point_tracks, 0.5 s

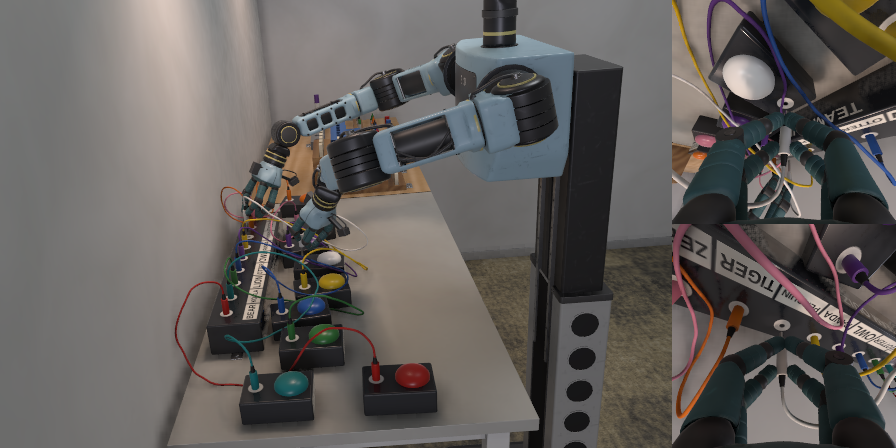R -218 -34 1615, -39 92 9, 51 30 -81, 0, tips 19 -6 130, 19 7 130, -19 10 132, -19 -15 132. L -68 39 1483, -31 65 69, -70 34 -63, 0, tips 19 7 130, 19 -7 130, -19 -12 131, -19 14 131. Base. Camera 705, -8 -92 -38
0: (269.8, 168.1, 1.604)
1: (251.0, 209.0, 1.623)
2: (254.1, 211.2, 1.607)
3: (0.019, -0.006, 0.130)
4: (0.019, 0.007, 0.130)
5: (-0.019, 0.010, 0.132)
6: (-0.019, -0.015, 0.132)
10: (321.2, 205.5, 1.400)
11: (303.8, 240.4, 1.476)
12: (309.8, 237.4, 1.489)
13: (0.019, 0.007, 0.130)
14: (0.019, -0.007, 0.130)
15: (-0.019, -0.012, 0.131)
16: (-0.019, 0.014, 0.131)
base: (0.000, 0.000, 0.000)

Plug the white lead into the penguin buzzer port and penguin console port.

0: (270.3, 170.2, 1.609)
1: (251.3, 211.0, 1.626)
2: (254.3, 213.0, 1.610)
3: (0.019, -0.004, 0.130)
4: (0.019, 0.003, 0.129)
5: (-0.019, 0.003, 0.128)
6: (-0.019, -0.007, 0.129)
10: (319.9, 206.7, 1.402)
11: (304.0, 242.2, 1.478)
12: (310.0, 239.1, 1.491)
13: (0.019, 0.005, 0.130)
14: (0.019, -0.004, 0.129)
15: (-0.019, -0.007, 0.129)
16: (-0.019, 0.009, 0.130)
